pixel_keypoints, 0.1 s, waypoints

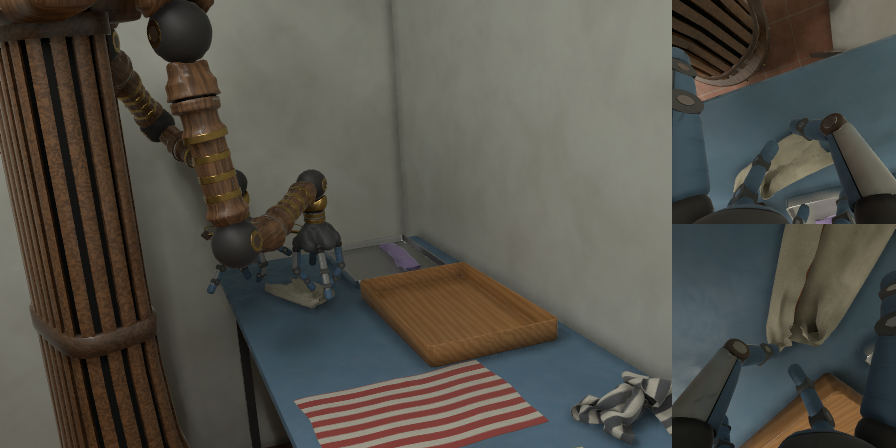R -43 166 1913, 8 96 26, 98 -12 15, 26, tips 0 -23 179, 146 0 157, 0 23 179, -146 0 158. L -244 150 2018, 16 93 32, -69 -12 71, 30, tips 0 25 179, 145 0 159, 0 -25 179, -145 0 158. Base. Camera 725, -8 -96 -26

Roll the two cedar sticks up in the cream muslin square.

R481525499476588497494583500t500500500i500500500m500500500r500500500 L408518500410573502422578498t500501500i502500498m500500500r499500499 B500500500
